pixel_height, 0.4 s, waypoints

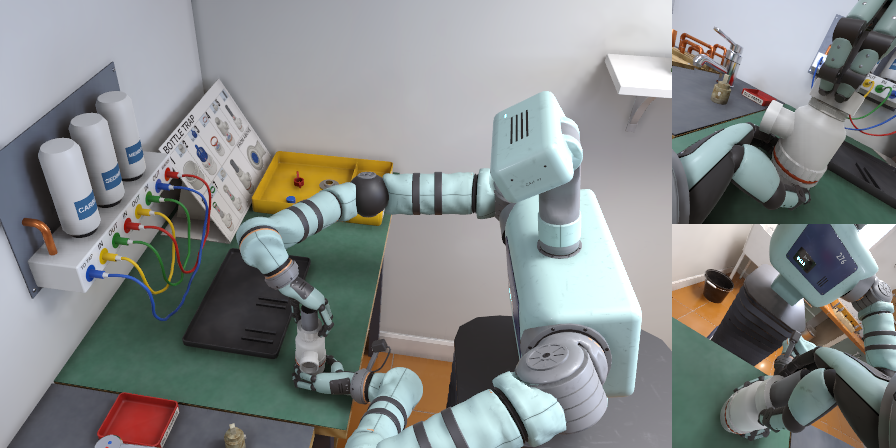R -50 867 838, -2 100 0, 89 2 -46, 41, tips 14 11 104, 18 64 105, 4 65 105. L -50 974 832, -45 32 84, 88 0 47, 49, tips 13 -9 105, 17 -70 105, 3 -71 105. Base. Camera 991, 0 60 80, 100 0 0

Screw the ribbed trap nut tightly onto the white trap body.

R311325122499603499485t501526494i499485497m500488497 L311362017500500500485t502467492i500522496m500512498 B500500500
